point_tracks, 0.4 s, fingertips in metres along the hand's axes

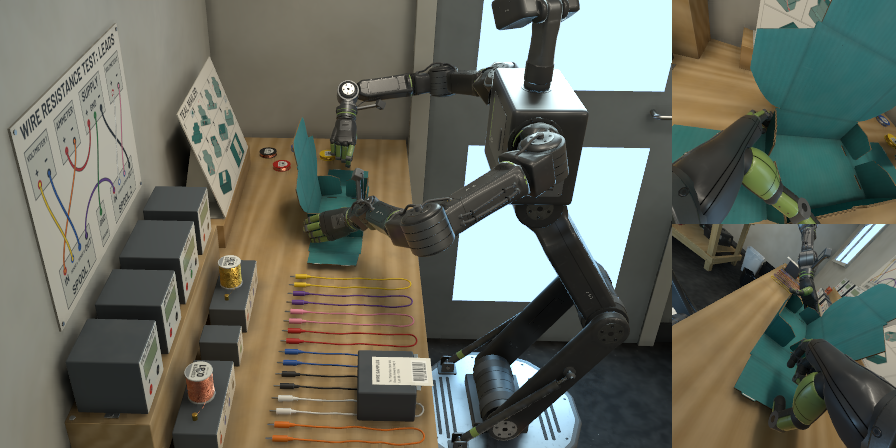R 39 -176 2198, -1 92 40, -9 39 -91, 29, tips 16 17 107, 16 78 107, 6 44 74, -10 40 66, -22 39 60. L 3 -11 1938, 10 5 99, 98 -19 -9, 96, tips 27 37 107, 22 -129 109, 4 -127 111, -12 -121 112, -28 -118 91. Base. Camera 1051, 0 -85 -53
0: (348.8, 126.0, 2.151)
1: (348.7, 162.1, 2.221)
2: (347.5, 167.4, 2.176)
3 thumb: (0.016, 0.017, 0.107)
4 index: (0.016, 0.078, 0.107)
5 middle: (0.006, 0.044, 0.074)
6 ring: (-0.010, 0.040, 0.066)
7 little: (-0.022, 0.039, 0.060)
10: (331.0, 216.1, 1.819)
11: (357.4, 214.4, 1.933)
12: (314.7, 222.9, 1.944)
13 thumb: (0.027, 0.037, 0.107)
14 index: (0.022, -0.129, 0.109)
15 middle: (0.004, -0.127, 0.111)
16 ring: (-0.012, -0.121, 0.112)
17 little: (-0.028, -0.118, 0.091)
base: (0.000, 0.000, 0.000)

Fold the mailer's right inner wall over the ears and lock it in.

0: (348.5, 139.2, 2.179)
1: (348.4, 173.6, 2.253)
2: (347.2, 179.6, 2.209)
3 thumb: (0.016, 0.016, 0.107)
4 index: (0.016, 0.077, 0.107)
5 middle: (0.006, 0.043, 0.074)
6 ring: (-0.010, 0.041, 0.066)
7 little: (-0.021, 0.040, 0.060)
10: (332.2, 220.2, 1.826)
11: (357.9, 218.9, 1.940)
12: (315.2, 226.7, 1.950)
13 thumb: (0.015, 0.033, 0.109)
14 index: (0.021, -0.126, 0.111)
15 middle: (0.004, -0.126, 0.112)
17 little: (-0.029, -0.118, 0.091)
